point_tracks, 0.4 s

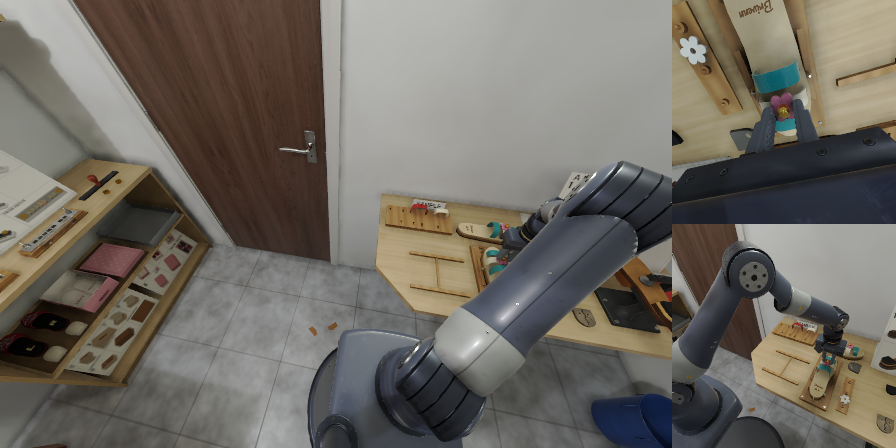R 567 111 750, 0 61 79, -98 -15 11, 25. Base. Camera 760, 0 -61 -79
0: (529.2, 235.8, 0.655)
1: (511.6, 257.1, 0.748)
2: (497.3, 254.9, 0.753)
base: (0.000, 0.000, 0.000)

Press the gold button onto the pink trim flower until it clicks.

0: (539.2, 228.3, 0.619)
1: (521.8, 252.1, 0.711)
2: (502.1, 249.0, 0.718)
